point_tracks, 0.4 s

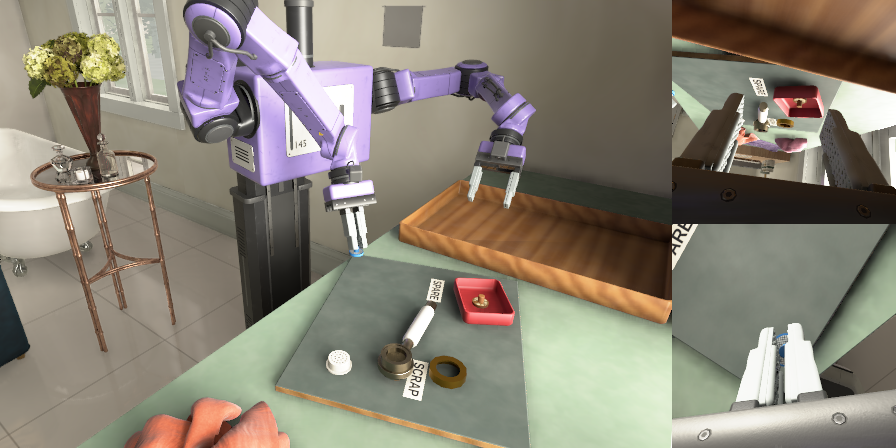R 43 39 896, 17 99 -1, -92 16 -35, 10. L 332 -57 953, -34 92 -21, 87 22 -44, 65. Base. Camera 497, 1 -90 -43
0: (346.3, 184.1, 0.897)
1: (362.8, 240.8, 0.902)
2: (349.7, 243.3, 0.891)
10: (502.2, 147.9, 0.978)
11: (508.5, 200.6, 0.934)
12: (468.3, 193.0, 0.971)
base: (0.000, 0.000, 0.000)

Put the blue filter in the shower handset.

0: (357.0, 193.6, 0.795)
1: (374.7, 257.8, 0.799)
2: (361.0, 260.5, 0.790)
10: (502.2, 147.9, 0.977)
11: (508.5, 200.7, 0.933)
12: (468.3, 193.1, 0.971)
